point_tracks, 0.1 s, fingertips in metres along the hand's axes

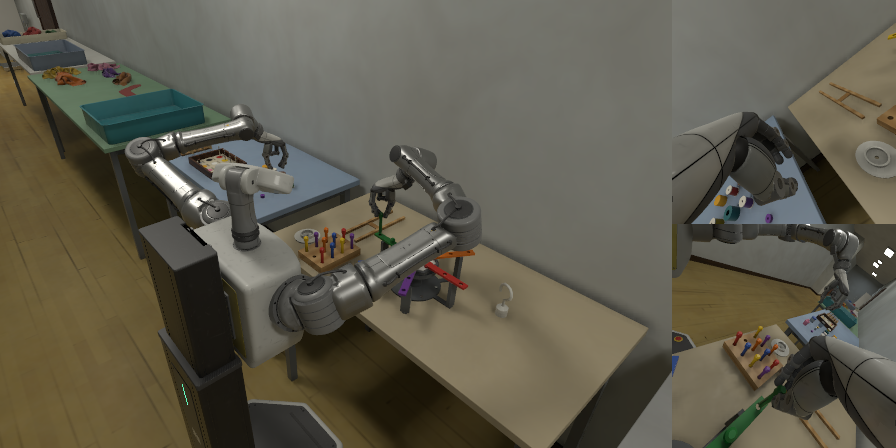R 152 -37 1505, -1 84 54, -87 -27 41, 11, tips 16 38 135, 25 65 136, 7 64 136, -11 43 69. L -228 -222 1717, 1 85 52, -79 32 -51, 28, tips 15 -28 134, 26 -73 136, 7 -73 135, -11 -43 71. Base. Camera 952, -1 -85 -52
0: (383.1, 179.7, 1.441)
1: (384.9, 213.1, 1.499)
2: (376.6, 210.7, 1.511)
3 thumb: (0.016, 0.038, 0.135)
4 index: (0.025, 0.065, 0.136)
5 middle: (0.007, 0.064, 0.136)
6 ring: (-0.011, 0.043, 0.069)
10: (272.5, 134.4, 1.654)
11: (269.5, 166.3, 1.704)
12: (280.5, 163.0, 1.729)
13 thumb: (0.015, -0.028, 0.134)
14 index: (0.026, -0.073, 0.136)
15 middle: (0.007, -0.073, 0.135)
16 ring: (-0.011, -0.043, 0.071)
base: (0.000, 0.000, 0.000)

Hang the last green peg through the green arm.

0: (383.2, 180.8, 1.443)
1: (383.6, 213.8, 1.503)
2: (378.2, 212.2, 1.511)
3 thumb: (0.017, 0.041, 0.134)
4 index: (0.025, 0.064, 0.135)
5 middle: (0.006, 0.062, 0.135)
10: (272.3, 134.5, 1.655)
11: (269.3, 166.3, 1.705)
12: (280.3, 163.0, 1.730)
13 thumb: (0.015, -0.029, 0.134)
15 middle: (0.007, -0.072, 0.135)
